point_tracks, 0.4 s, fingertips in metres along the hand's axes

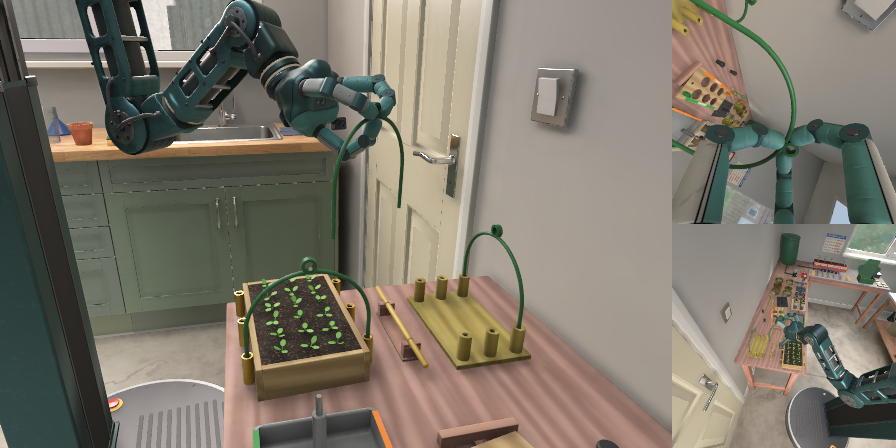R 56 -125 525, 78 36 -50, 13 -89 -45, 10, tips 0 -8 135, 13 8 136, -15 8 135. Camera 374, 0 -94 -35
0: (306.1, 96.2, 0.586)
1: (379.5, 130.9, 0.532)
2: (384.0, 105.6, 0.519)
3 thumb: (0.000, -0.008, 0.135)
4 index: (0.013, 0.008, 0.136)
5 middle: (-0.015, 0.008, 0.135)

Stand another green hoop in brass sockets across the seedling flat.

0: (290.6, 120.1, 0.611)
1: (340.4, 155.7, 0.533)
2: (342.0, 139.7, 0.523)
3 thumb: (0.000, -0.004, 0.132)
4 index: (0.001, 0.003, 0.128)
5 middle: (-0.003, 0.003, 0.127)
